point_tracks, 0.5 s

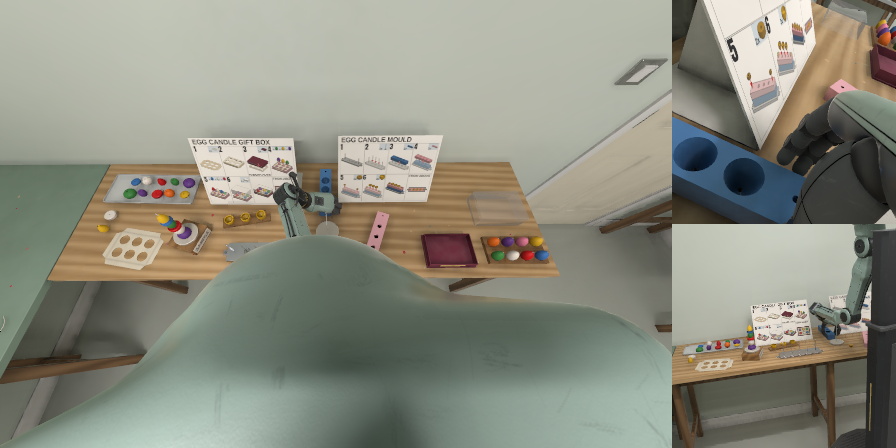R -52 -83 1009, 0 16 99, 100 -1 0, 65, tips 19 14 149, 27 98 150, 5 98 150, -16 99 145. Base. Camera 1714, 0 -44 -90
0: (322.1, 197.2, 0.890)
1: (314.1, 204.6, 1.009)
2: (333.0, 204.4, 1.009)
3: (0.019, 0.014, 0.149)
4: (0.027, 0.098, 0.150)
5: (0.005, 0.098, 0.150)
6: (-0.016, 0.099, 0.145)
base: (0.000, 0.000, 0.000)

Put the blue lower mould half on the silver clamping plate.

0: (322.4, 198.8, 0.901)
1: (314.5, 205.9, 1.019)
2: (333.1, 205.8, 1.019)
base: (0.000, 0.000, 0.001)
